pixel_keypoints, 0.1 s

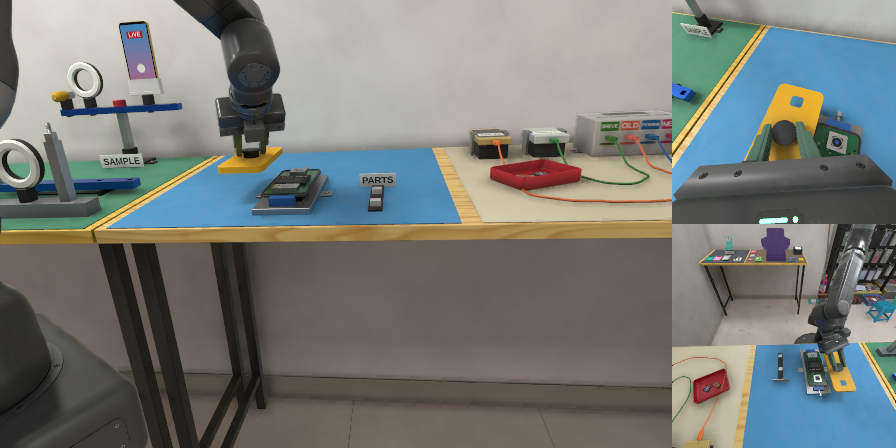R -162 -145 850, -17 44 88, 95 -15 26, 33. Camera 1100, -6 -94 -35

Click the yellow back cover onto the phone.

R438322467430388476441387466
